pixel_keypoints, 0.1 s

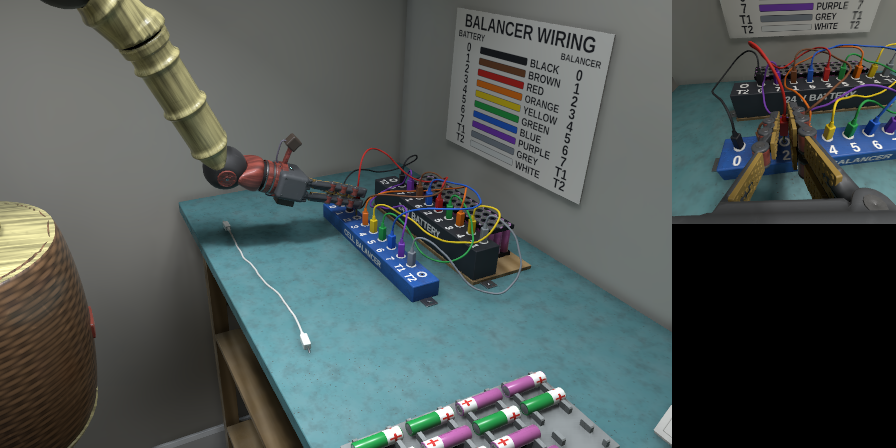R 37 -60 1191, 89 17 43, 34 41 -85, 11. Base. Camera 576, 0 -89 -45

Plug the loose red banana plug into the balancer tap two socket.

R464441501515455497518461504 B500500500
